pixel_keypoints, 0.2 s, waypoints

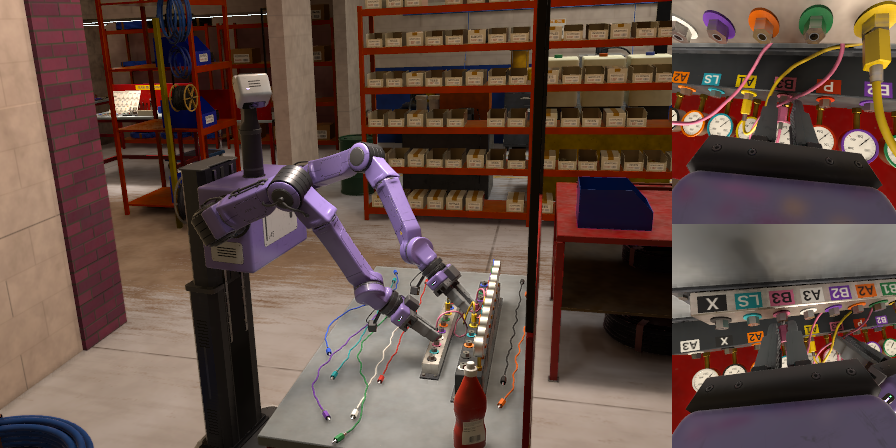R 252 286 1764, 80 58 14, 5 -30 95, 13. L 365 226 1859, 66 72 -19, 54 -27 80, 21. Base. Camera 859, -5 -96 -29

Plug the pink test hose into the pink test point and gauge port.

R560625500595666504594661497 L604571497636614497631623497
